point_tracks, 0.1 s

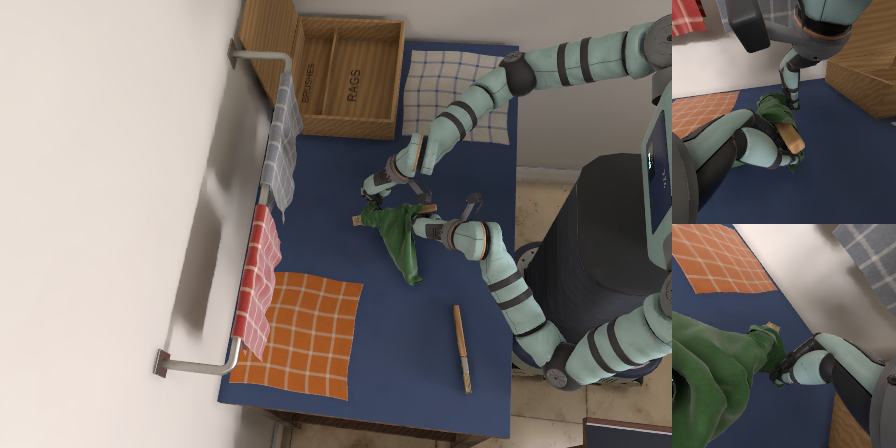R 96 -55 1424, 10 38 92, -99 8 7, 0, tips 10 38 105, 18 35 103, 5 48 109. L 195 -17 1406, 2 -28 96, 99 -11 -5, 0, tips 13 -31 106, 19 -42 105, 3 -38 106. Base. Camera 1364, -9 -38 -92
0: (374.7, 175.2, 1.314)
1: (381.2, 198.4, 1.424)
2: (372.4, 199.1, 1.425)
3: (0.010, 0.038, 0.105)
4: (0.018, 0.035, 0.103)
5: (0.005, 0.048, 0.109)
10: (428.3, 231.2, 1.291)
11: (426.1, 214.9, 1.405)
12: (417.2, 215.9, 1.406)
13: (0.013, -0.031, 0.106)
14: (0.019, -0.042, 0.105)
15: (0.003, -0.038, 0.106)
base: (0.000, 0.000, 0.000)

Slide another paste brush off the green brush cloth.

0: (372.6, 177.3, 1.313)
1: (379.1, 200.4, 1.423)
2: (370.4, 201.2, 1.424)
3: (0.015, 0.058, 0.097)
4: (0.016, 0.027, 0.098)
5: (0.004, 0.034, 0.102)
10: (426.5, 228.1, 1.301)
11: (425.0, 212.6, 1.416)
12: (416.1, 213.5, 1.417)
13: (0.014, -0.043, 0.103)
14: (0.018, -0.036, 0.104)
15: (0.004, -0.035, 0.104)
